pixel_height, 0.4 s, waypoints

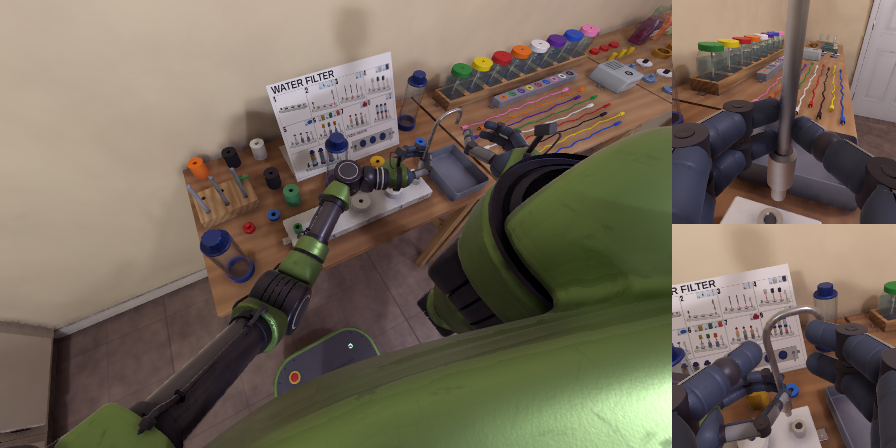R 302 370 435, -29 15 95, 96 4 29, 28, tips 0 -23 146, 12 22 147, -12 22 147. L 245 519 525, 76 2 65, 65 -1 -76, 5, tips 0 12 145, 12 -9 146, -12 -10 147. Base. Camera 695, 0 87 50, 100 0 0

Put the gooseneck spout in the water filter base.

R478132326500500500501t500500500i500501500m500501500 L423158145499499502495t500489495i500509496m500510496 B500500500
